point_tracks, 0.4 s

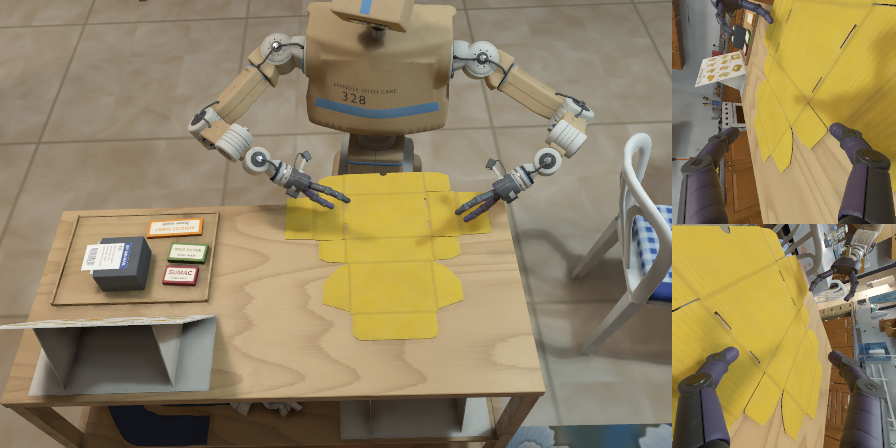R 2 -57 1567, 87 43 26, 32 -9 -94, 106, tips 0 -61 146, 0 61 147. L 329 -24 1523, -81 54 24, 36 14 92, 106, tips 0 62 146, 0 -61 147. Base. Camera 2163, -4 -59 -81
0: (295.5, 180.9, 1.537)
1: (328.3, 204.3, 1.626)
2: (343.8, 198.2, 1.508)
3: (0.000, -0.061, 0.146)
4: (0.000, 0.061, 0.147)
10: (504.8, 187.4, 1.495)
11: (467.6, 217.0, 1.581)
12: (459.6, 209.6, 1.466)
13: (0.000, 0.062, 0.146)
14: (0.000, -0.061, 0.147)
base: (0.000, 0.000, 0.000)

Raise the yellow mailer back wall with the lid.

0: (302.1, 175.2, 1.579)
1: (340.7, 187.8, 1.653)
2: (345.9, 195.8, 1.558)
3: (0.000, -0.051, 0.146)
4: (0.000, 0.042, 0.147)
10: (513.4, 203.1, 1.493)
11: (469.2, 224.4, 1.563)
12: (472.0, 228.7, 1.466)
13: (0.000, 0.051, 0.146)
14: (0.000, -0.042, 0.147)
